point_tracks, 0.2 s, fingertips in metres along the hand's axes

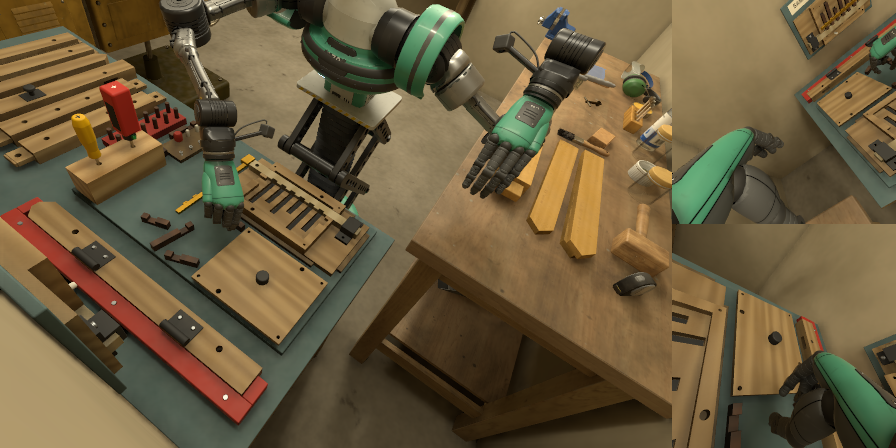R -235 -10 759, -31 63 72, 39 77 -50, 12, tips 15 28 124, 15 65 125, 6 44 75, -10 41 66, -22 39 59. L 266 -103 642, -21 60 77, 54 -58 61, 96, tips 15 12 123, 21 -106 124, 4 -106 125, -13 -107 122, -28 -104 102. Base. Camera 1515, 21 -61 -77
0: (232.2, 178.8, 0.673)
1: (225.1, 212.8, 0.767)
2: (228.5, 224.0, 0.751)
3 thumb: (0.015, 0.028, 0.124)
4 index: (0.015, 0.065, 0.125)
5 middle: (0.006, 0.044, 0.075)
6 ring: (-0.010, 0.041, 0.066)
7 little: (-0.022, 0.039, 0.059)
10: (520.2, 111.7, 0.550)
11: (488.5, 152.7, 0.677)
12: (469.9, 183.2, 0.607)
13 thumb: (0.015, 0.012, 0.123)
14 index: (0.021, -0.106, 0.124)
15 middle: (0.004, -0.106, 0.125)
16 ring: (-0.013, -0.107, 0.122)
17 little: (-0.028, -0.104, 0.102)
base: (0.000, 0.000, 0.000)

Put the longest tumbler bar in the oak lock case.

0: (210.1, 178.3, 0.666)
1: (201.9, 214.4, 0.755)
2: (207.2, 225.2, 0.741)
4 index: (0.015, 0.066, 0.125)
7 little: (-0.021, 0.040, 0.059)
10: (520.2, 111.6, 0.550)
11: (488.5, 152.7, 0.677)
12: (469.9, 183.1, 0.607)
